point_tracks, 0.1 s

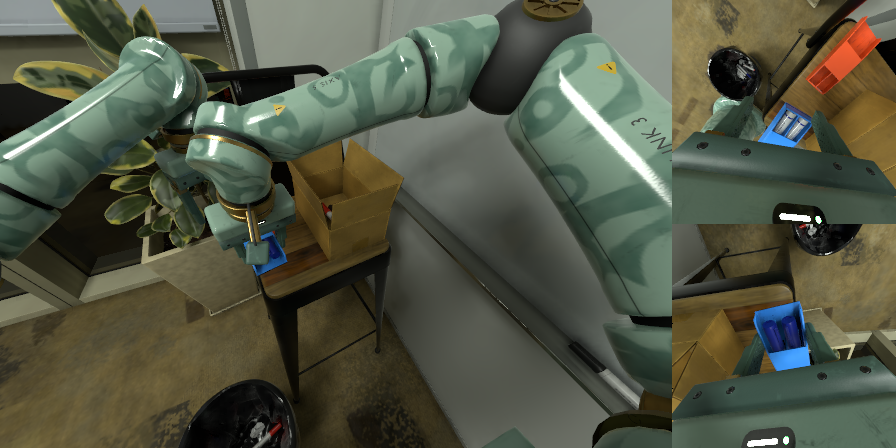R -130 43 401, -12 58 81, -84 37 -39, 55. L -226 -38 440, -1 72 69, 61 -54 58, 82. Base. Head -20 43. Camera 1204, 0 -73 -68
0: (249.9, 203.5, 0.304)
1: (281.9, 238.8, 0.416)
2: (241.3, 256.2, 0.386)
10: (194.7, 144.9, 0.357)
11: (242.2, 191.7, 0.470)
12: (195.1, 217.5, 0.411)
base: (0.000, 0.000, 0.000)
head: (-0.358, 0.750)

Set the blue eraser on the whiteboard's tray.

0: (255.5, 187.0, 0.278)
1: (285.1, 230.5, 0.388)
2: (248.4, 245.7, 0.362)
10: (171.3, 150.1, 0.347)
11: (219.0, 194.7, 0.465)
12: (182.2, 227.8, 0.393)
